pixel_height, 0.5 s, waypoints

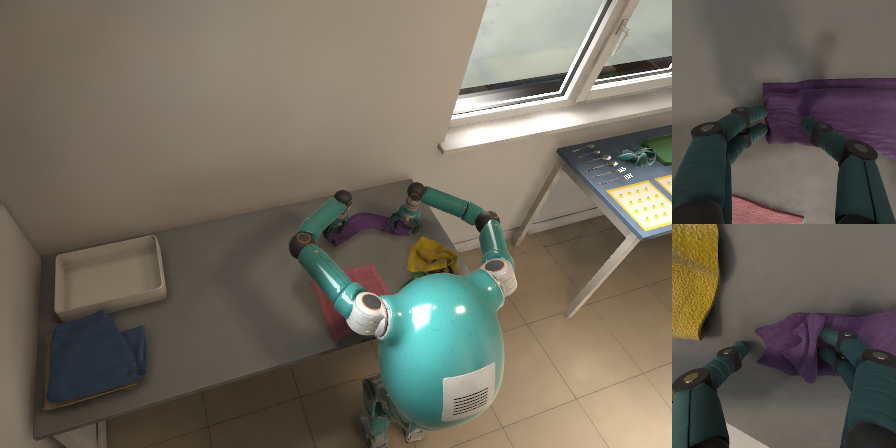R 399 1547 1314, -3 100 1, -97 -3 25, 78, tips 0 -47 145, 12 47 146, -12 48 146. L 96 1534 1257, -8 99 8, 78 1 62, 36, tips 0 27 145, 12 -26 146, -12 -26 147. Base. Camera 1567, 5 76 65, 100 -7 0

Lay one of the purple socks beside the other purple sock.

R406229018501500504499t500500500i500499500m500498501 L329230066500500500501t500500500i500500500m500500500 B500500500
